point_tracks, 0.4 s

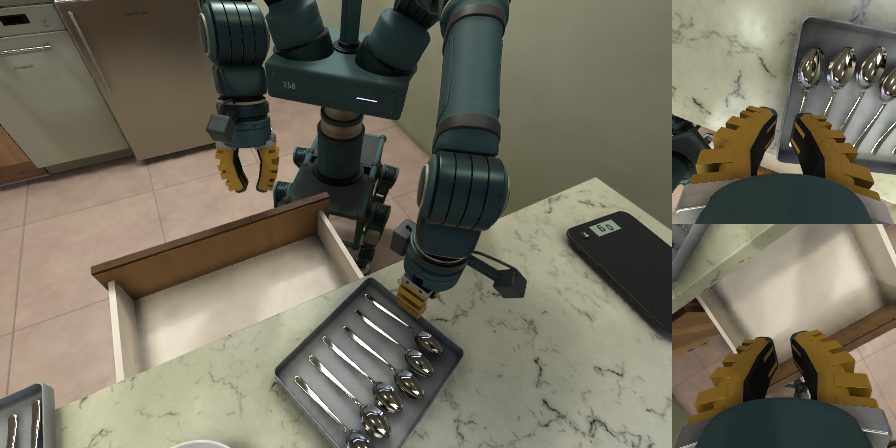R -130 -65 505, -2 86 51, -100 2 -8, 15. L 121 99 464, 0 67 74, -68 54 -49, 16. Camera 1336, 5 -64 -77
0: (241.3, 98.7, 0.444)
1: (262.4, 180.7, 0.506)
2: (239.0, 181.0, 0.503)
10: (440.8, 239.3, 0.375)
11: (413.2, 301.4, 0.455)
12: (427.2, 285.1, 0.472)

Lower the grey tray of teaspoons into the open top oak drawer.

0: (241.3, 98.8, 0.444)
1: (261.8, 180.8, 0.506)
2: (239.6, 181.0, 0.503)
10: (434.1, 257.3, 0.398)
11: (409.1, 313.1, 0.479)
12: (422.2, 297.6, 0.496)
